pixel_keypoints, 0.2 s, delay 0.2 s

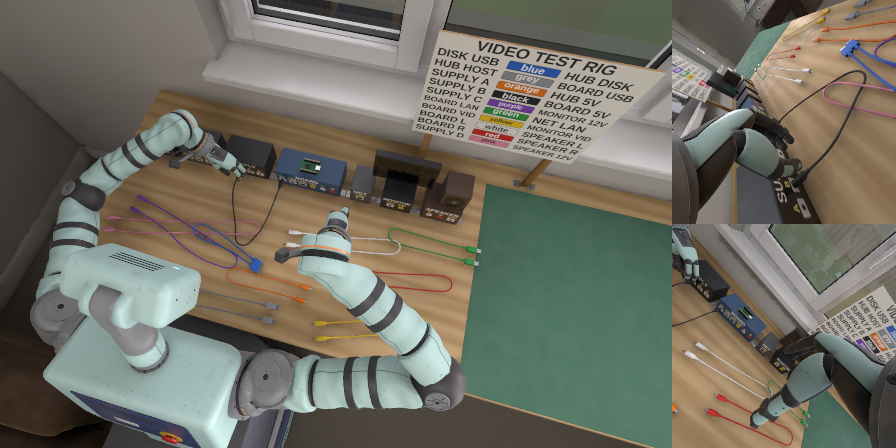R -3 29 784, 1 38 93, 26 -89 36, 81, tips 13 -10 103, 18 89 104, 3 90 105. L -293 -140 1086, 3 34 94, -96 -26 12, 21, tips 13 -22 104, 20 -55 105, 6 -56 105. Base. Camera 1792, -1 -38 -93

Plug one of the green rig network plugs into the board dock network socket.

R497485501491553501504487500t500500500 L383396489388425491404430490t500500500i500499500m500500500 B500500500
